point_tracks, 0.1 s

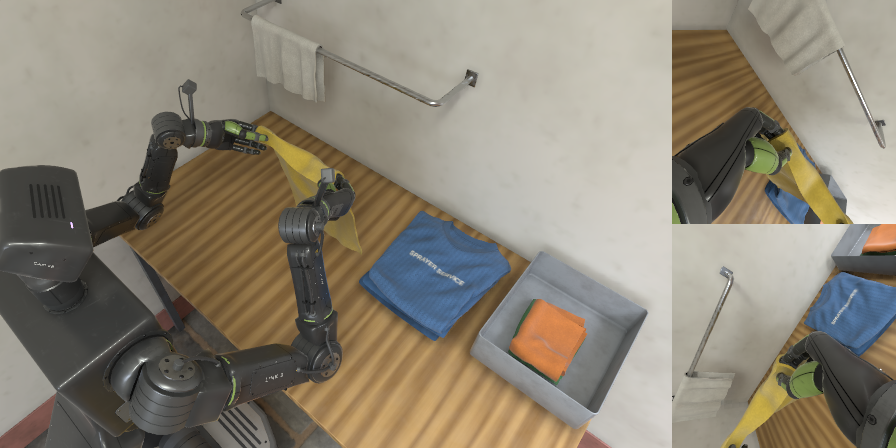R -15 -106 1025, -24 -61 76, 88 20 44, 0, tips 14 43 122, 21 56 125, 4 56 124, -13 52 122, -28 54 109. L -176 -212 1123, 97 24 7, -2 37 -93, 0, tips 15 -44 121, 21 -58 125, 4 -58 124, -12 -54 122, -28 -56 110. Base. Camera 1924, 0 -65 -76
0: (341.9, 206.7, 0.934)
1: (324.4, 174.5, 1.020)
2: (332.3, 176.7, 1.029)
3: (0.014, 0.043, 0.122)
4: (0.021, 0.056, 0.125)
5: (0.004, 0.056, 0.124)
6: (-0.013, 0.052, 0.122)
7: (-0.028, 0.054, 0.109)
10: (214.7, 123.9, 1.115)
11: (262.4, 137.2, 1.114)
12: (263.8, 135.7, 1.132)
13: (0.015, -0.044, 0.121)
14: (0.021, -0.058, 0.125)
15: (0.004, -0.058, 0.124)
16: (-0.012, -0.054, 0.122)
17: (-0.028, -0.056, 0.110)
base: (0.000, 0.000, 0.000)

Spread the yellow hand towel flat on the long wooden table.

3: (0.017, 0.056, 0.117)
4: (0.020, 0.046, 0.121)
5: (0.004, 0.051, 0.122)
13: (0.017, -0.056, 0.117)
14: (0.021, -0.048, 0.121)
15: (0.004, -0.056, 0.123)
16: (-0.012, -0.055, 0.122)
